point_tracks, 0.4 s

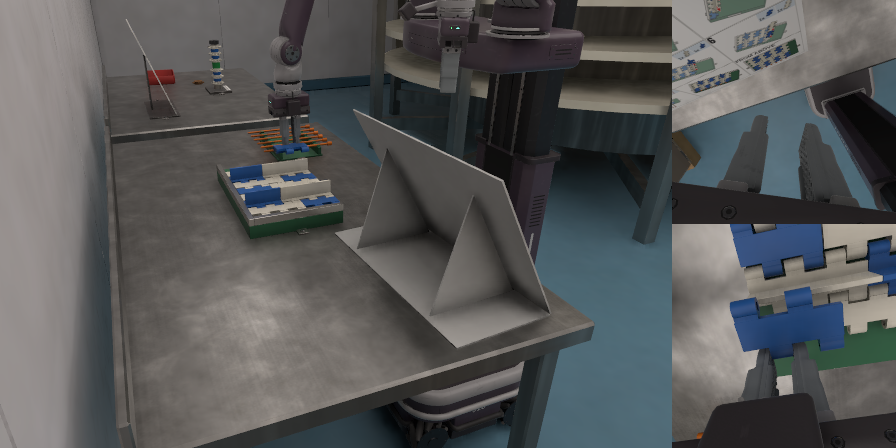R -117 -213 1360, 1 89 45, -93 18 -33, 18. L 216 -270 1017, 0 89 45, 13 -45 88, 30. Base. Camera 520, 0 -90 -44
0: (287.4, 93.8, 1.306)
1: (296.7, 139.5, 1.366)
2: (282.8, 141.4, 1.353)
10: (452.9, 16.6, 0.963)
11: (445.9, 80.3, 1.039)
12: (447.4, 85.8, 0.996)
base: (0.000, 0.000, 0.000)

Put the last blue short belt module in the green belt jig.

0: (286.0, 97.6, 1.321)
1: (292.0, 143.2, 1.378)
2: (284.7, 144.1, 1.372)
10: (452.8, 16.5, 0.963)
11: (445.9, 80.2, 1.040)
12: (447.4, 85.8, 0.996)
